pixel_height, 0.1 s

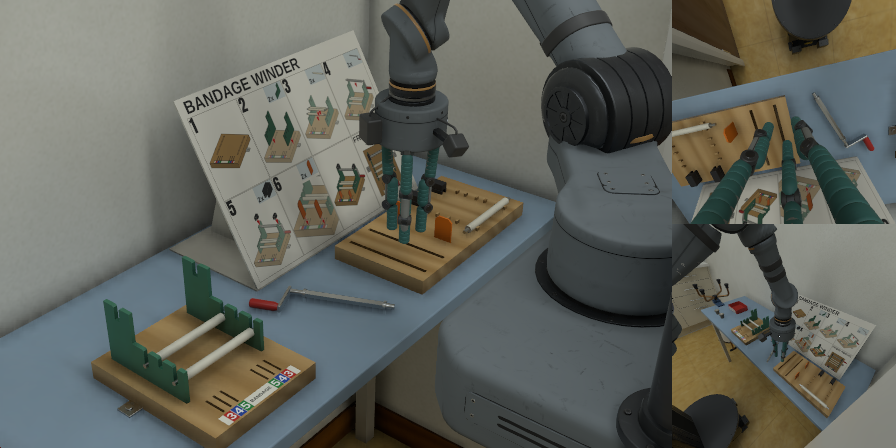R 103 669 1176, 0 100 -1, -15 -1 -99, 33. Base. Camera 766, 0 49 87, 100 0 0

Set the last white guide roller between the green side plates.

R428212097501500499500 B500500500
